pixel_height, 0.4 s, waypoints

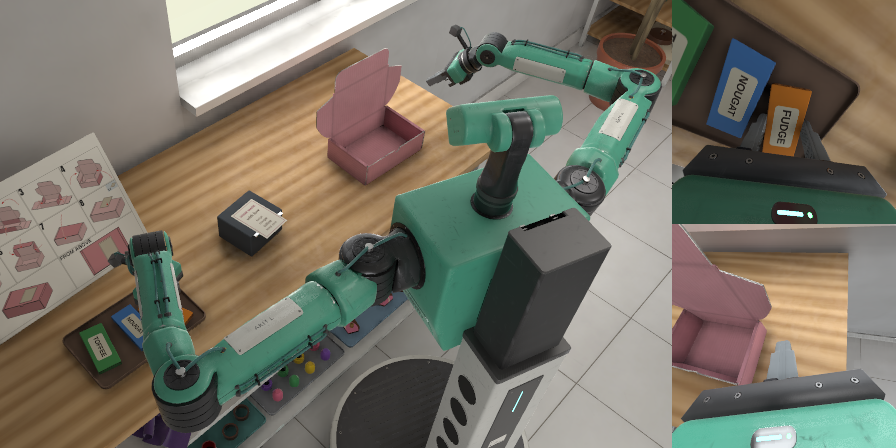R 331 1136 1598, -62 72 30, 44 0 90, 0. L -320 1275 885, 0 100 1, 44 0 90, 49. Base. Camera 1293, 4 74 67, 100 -5 0

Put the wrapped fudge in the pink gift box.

R431080157500500500501 L162300050500500500490
